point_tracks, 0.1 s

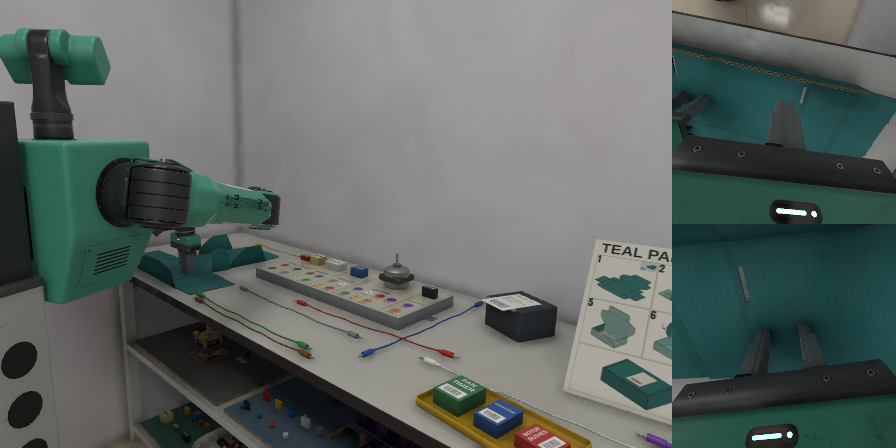R -484 150 1587, -1 98 20, -74 -14 66, 33. L -657 46 1648, 9 99 11, -69 -2 73, 0. Base. Camera 1254, 1 -98 -19
0: (184.1, 233.3, 1.563)
1: (190.5, 270.9, 1.570)
2: (181.8, 267.6, 1.604)
10: (135.7, 201.3, 1.635)
11: (139.3, 236.6, 1.655)
12: (141.7, 236.8, 1.640)
base: (0.000, 0.000, 0.000)

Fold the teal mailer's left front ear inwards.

0: (184.1, 236.4, 1.564)
1: (190.6, 274.0, 1.570)
2: (181.8, 270.7, 1.605)
10: (122.0, 200.1, 1.620)
11: (124.8, 235.4, 1.645)
12: (127.1, 236.0, 1.630)
